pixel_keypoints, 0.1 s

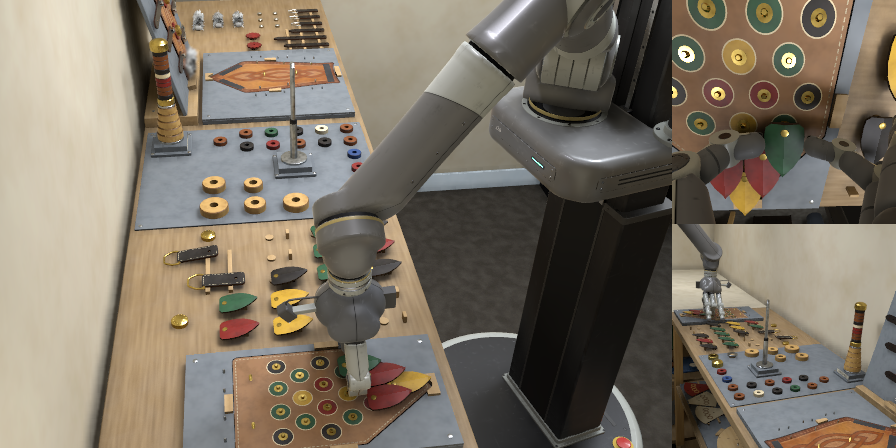R 23 214 1123, 2 77 64, -15 -63 76, 38, tips 0 -31 158, 30 117 164, 0 30 160, -30 115 164. Base. Camera 861, 2 -81 -59

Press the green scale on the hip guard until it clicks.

R513624499517730497511683500t500499500i500506495m500501500r500507495 B500500500
